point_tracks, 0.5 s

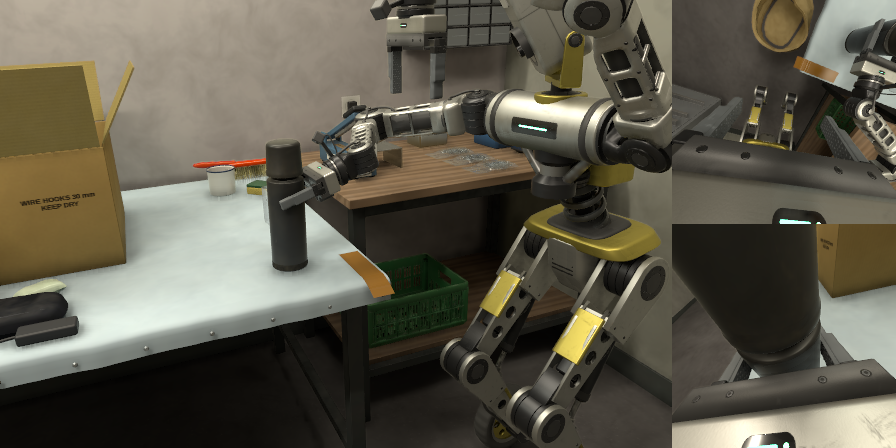R -121 -56 1155, -87 43 -23, -38 -30 87, 77. L 140 -239 944, 5 94 34, -47 -28 84, 110. Camera 500, -5 -94 -34
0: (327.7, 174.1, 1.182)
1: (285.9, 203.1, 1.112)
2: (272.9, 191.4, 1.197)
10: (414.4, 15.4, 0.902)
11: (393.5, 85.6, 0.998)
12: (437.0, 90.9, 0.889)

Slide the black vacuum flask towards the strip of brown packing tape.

0: (329.3, 173.6, 1.182)
1: (290.1, 205.0, 1.098)
2: (272.6, 189.5, 1.211)
10: (415.0, 17.7, 0.905)
11: (393.1, 87.3, 1.000)
12: (435.6, 93.5, 0.891)
